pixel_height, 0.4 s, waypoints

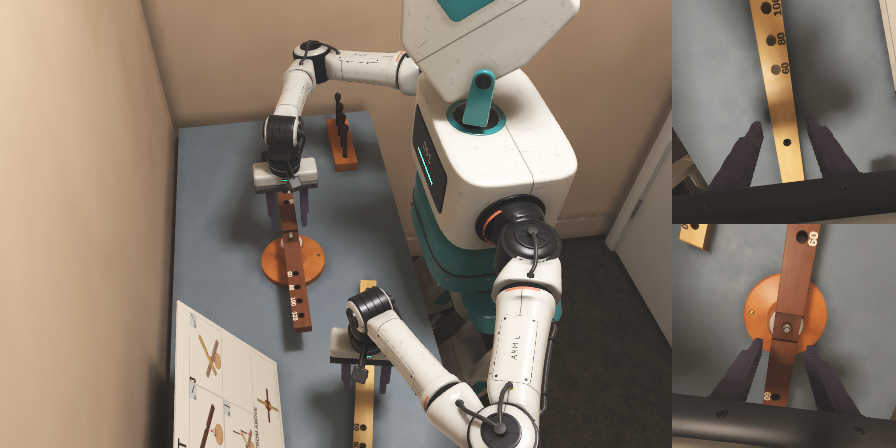R -109 1026 919, -1 100 0, -99 -1 -16, 56. L 52 1088 551, 0 100 0, -100 0 6, 56. Base. Camera 1143, 0 75 66, 100 0 0

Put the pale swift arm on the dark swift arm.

R281193135501479500500 L364391021500500500467 B500500500
